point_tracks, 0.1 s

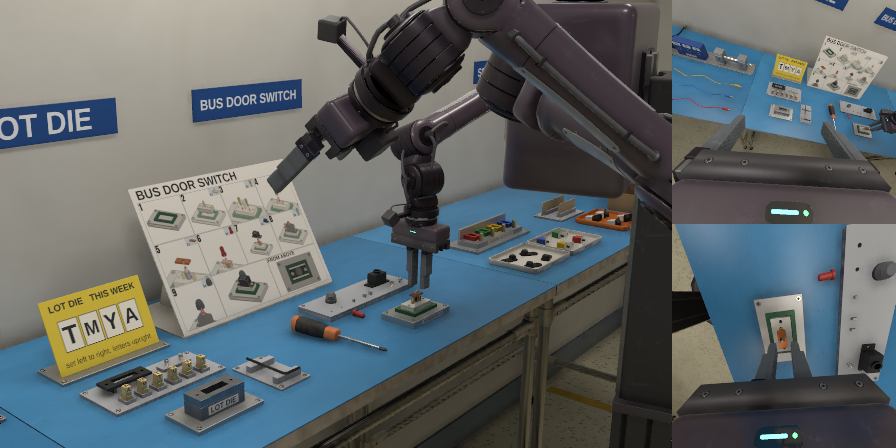R 165 113 1635, -1 96 26, -73 -19 66, 19. L -28 -71 956, -55 48 68, 59 -36 72, 110. Base. Camera 1510, 0 -97 -26
0: (419.9, 221.8, 1.604)
1: (425.5, 282.0, 1.623)
2: (409.9, 277.4, 1.648)
10: (370.5, 103.1, 0.874)
11: (343.1, 146.2, 1.003)
12: (275.3, 180.6, 0.909)
base: (0.000, 0.000, 0.000)

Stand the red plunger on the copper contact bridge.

0: (418.3, 216.9, 1.597)
1: (420.7, 277.7, 1.616)
2: (408.2, 271.8, 1.646)
10: (370.5, 103.3, 0.873)
11: (343.0, 146.4, 1.003)
12: (275.2, 180.6, 0.908)
